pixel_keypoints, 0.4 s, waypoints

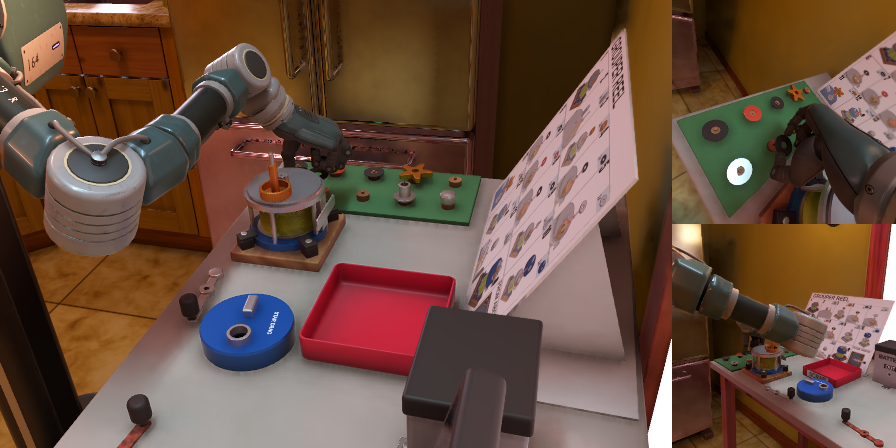R -28 -75 1105, 5 80 59, 97 -17 15, 17, tips 17 24 107, 18 68 108, 6 44 65, -10 41 58, -22 41 53. Base. Camera 554, -6 -85 -52

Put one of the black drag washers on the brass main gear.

R442257355442380366458376365t500502499i501495498m500500500r500500500l501500501 B500500500
